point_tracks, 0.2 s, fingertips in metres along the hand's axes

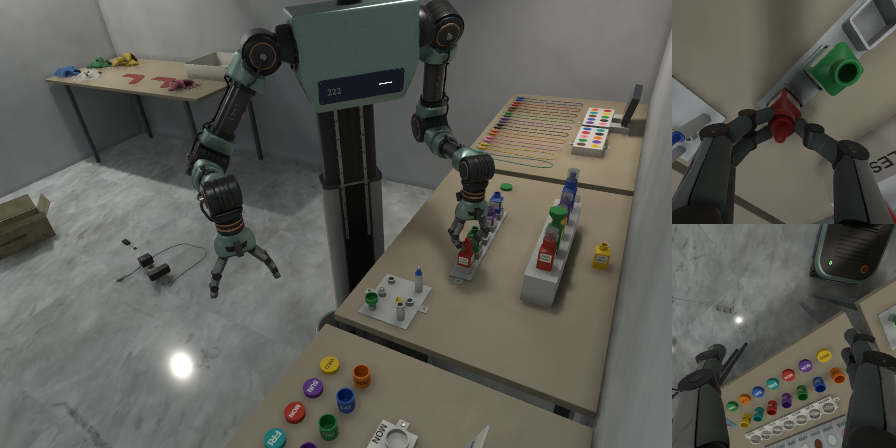R -213 134 1064, 10 83 55, 90 -31 31, 126, tips 0 -75 146, 12 74 147, -12 74 147. L 377 55 1300, 6 85 53, 98 -14 12, 19, tips 0 18 145, 12 -18 146, -12 -19 146. Base. Camera 897, -9 -83 -55
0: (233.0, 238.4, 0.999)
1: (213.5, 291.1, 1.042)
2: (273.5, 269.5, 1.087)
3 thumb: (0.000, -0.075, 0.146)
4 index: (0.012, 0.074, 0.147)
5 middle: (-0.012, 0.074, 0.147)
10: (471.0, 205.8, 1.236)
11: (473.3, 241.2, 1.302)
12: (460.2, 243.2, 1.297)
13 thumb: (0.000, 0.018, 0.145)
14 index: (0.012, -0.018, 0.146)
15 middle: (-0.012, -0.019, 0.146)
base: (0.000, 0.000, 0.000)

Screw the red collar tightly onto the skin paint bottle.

0: (233.0, 238.5, 0.999)
1: (213.5, 291.2, 1.042)
2: (273.5, 269.5, 1.087)
10: (471.6, 207.5, 1.234)
11: (471.2, 243.9, 1.296)
12: (462.2, 242.8, 1.303)
13 thumb: (0.000, -0.001, 0.136)
14 index: (0.012, -0.003, 0.140)
15 middle: (-0.012, -0.003, 0.140)
